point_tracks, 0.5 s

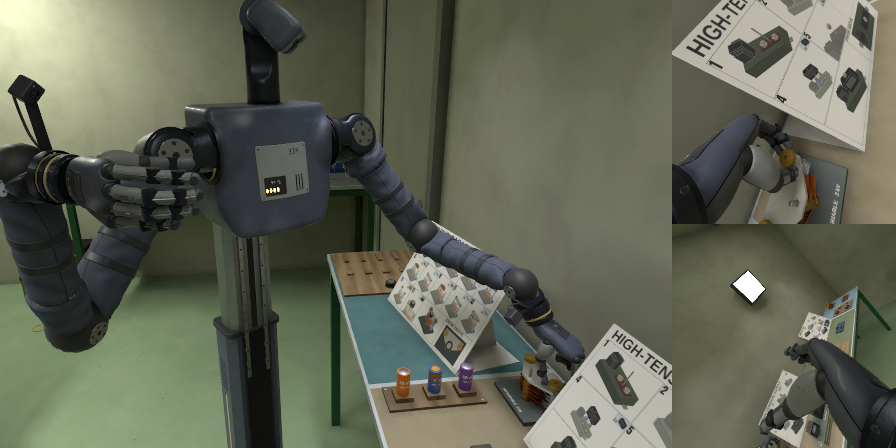R -175 -59 526, 94 -7 32, 33 31 -89, 96, tips 15 -12 123, 21 106 124, 4 106 125, -13 107 122, -28 104 102. L 471 340 961, 0 95 32, -79 -19 58, 24, tips 17 -25 124, 25 -65 126, 5 -64 125, -10 -43 56, -22 -42 51. Base. Camera 711, 0 -95 -32
0: (69.4, 176.0, 0.487)
1: (184.3, 162.8, 0.578)
2: (187.6, 183.9, 0.474)
3: (0.015, -0.012, 0.123)
4: (0.021, 0.106, 0.124)
5: (0.004, 0.106, 0.125)
6: (-0.013, 0.107, 0.122)
7: (-0.028, 0.104, 0.102)
10: (564.6, 333.2, 0.923)
11: (544.5, 378.0, 0.974)
12: (566.8, 386.2, 0.948)
13: (0.017, -0.025, 0.124)
14: (0.025, -0.065, 0.126)
15: (0.005, -0.064, 0.125)
16: (-0.010, -0.043, 0.056)
17: (-0.022, -0.042, 0.051)
base: (0.000, 0.000, 0.000)

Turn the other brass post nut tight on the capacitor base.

0: (68.4, 176.3, 0.487)
1: (183.5, 163.0, 0.578)
2: (186.7, 184.1, 0.474)
10: (564.7, 332.7, 0.923)
11: (548.5, 384.3, 0.953)
12: (562.7, 378.8, 0.970)
13: (0.015, -0.028, 0.124)
14: (0.024, -0.064, 0.126)
15: (0.006, -0.065, 0.125)
16: (-0.010, -0.040, 0.066)
17: (-0.021, -0.039, 0.059)
